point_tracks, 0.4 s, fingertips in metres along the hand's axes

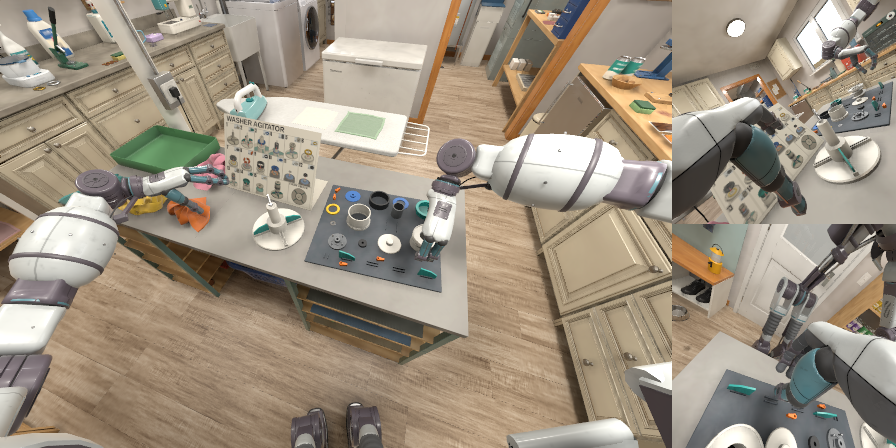R 254 72 638, -5 64 77, -41 69 -60, 19, tips 21 38 154, 33 78 155, 9 78 155. L -413 -95 739, 52 27 81, -70 67 23, 119, tips 21 14 152, 30 -130 154, 6 -130 154. Base. Head -6 52. Camera 701, 0 -61 -79
0: (441.7, 221.1, 0.546)
1: (425.5, 243.1, 0.650)
2: (423.1, 253.6, 0.626)
3 thumb: (0.021, 0.038, 0.154)
4 index: (0.033, 0.078, 0.155)
5 middle: (0.009, 0.078, 0.155)
10: (168.7, 178.7, 0.642)
11: (197.9, 208.7, 0.755)
12: (222.0, 179.0, 0.723)
13 thumb: (0.021, 0.014, 0.152)
14 index: (0.030, -0.130, 0.154)
15 middle: (0.006, -0.130, 0.154)
base: (0.000, 0.000, 0.000)
head: (-0.109, 0.913)

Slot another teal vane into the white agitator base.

0: (451.6, 235.6, 0.571)
1: (434.5, 254.5, 0.675)
2: (435.0, 265.7, 0.650)
4 index: (0.034, 0.077, 0.154)
10: (168.8, 178.8, 0.642)
11: (197.9, 208.7, 0.755)
12: (222.0, 179.1, 0.723)
